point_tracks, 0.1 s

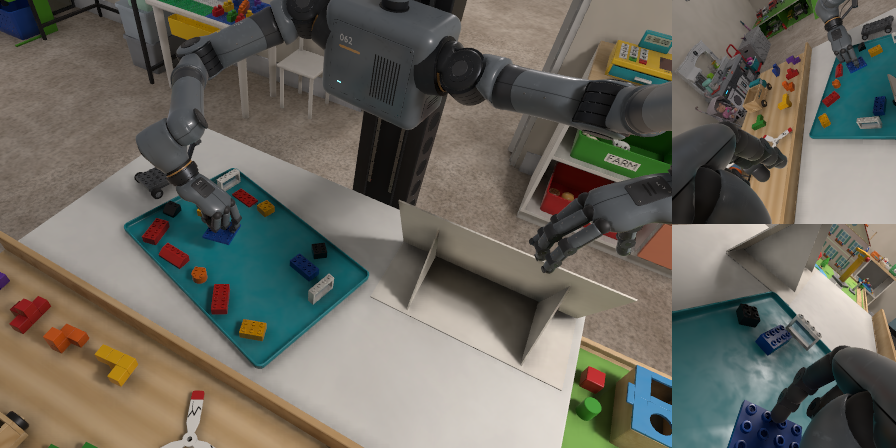R -257 4 1024, -6 69 72, 88 38 -28, 20, tips 15 22 123, 26 72 125, 6 45 64, -14 43 56. L 334 31 623, -8 68 73, 100 3 8, 96, tips 17 13 122, 29 -106 123, 6 -107 125, -18 -107 121. Base. Camera 1607, 8 -68 -72
0: (212.5, 184.1, 0.937)
1: (212.2, 221.3, 1.029)
2: (226.7, 228.1, 1.018)
3: (0.015, 0.022, 0.123)
4: (0.026, 0.072, 0.125)
5: (0.006, 0.045, 0.064)
6: (-0.014, 0.043, 0.056)
10: (630.7, 179.0, 0.535)
11: (622.6, 246.7, 0.628)
12: (540.9, 244.7, 0.618)
13: (0.017, 0.013, 0.122)
14: (0.029, -0.106, 0.123)
15: (0.006, -0.107, 0.125)
16: (-0.018, -0.107, 0.121)
base: (0.000, 0.000, 0.000)

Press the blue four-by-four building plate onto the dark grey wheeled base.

0: (197.0, 171.3, 0.957)
1: (201.1, 209.6, 1.049)
2: (209.4, 214.2, 1.040)
3: (0.018, 0.038, 0.120)
4: (0.025, 0.056, 0.120)
6: (-0.013, 0.043, 0.056)
10: (630.6, 179.2, 0.536)
11: (622.7, 246.8, 0.628)
12: (540.9, 244.9, 0.618)
